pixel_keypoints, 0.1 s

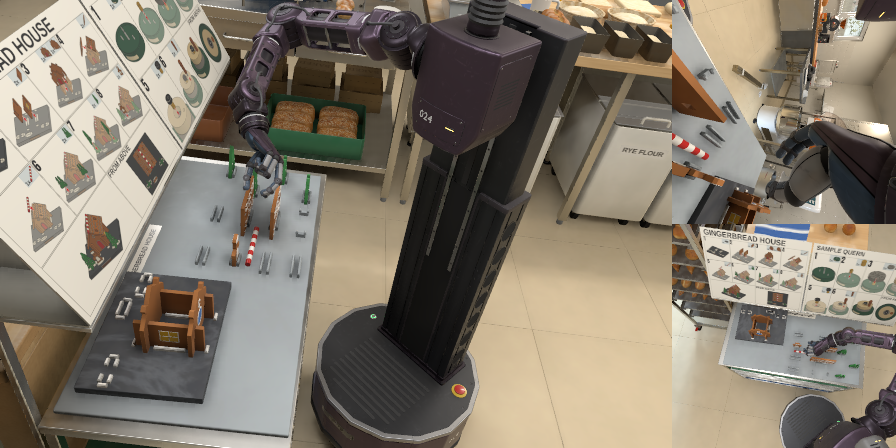R -161 -72 1135, -36 91 -19, 91 31 -27, 28, tips 12 19 105, 20 60 105, 6 60 105, -9 34 55, -18 33 50. Base. Camera 855, 11 -77 -63

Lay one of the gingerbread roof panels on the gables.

R443367502409439503433451502t500500500r500500500l500500500 B500500500
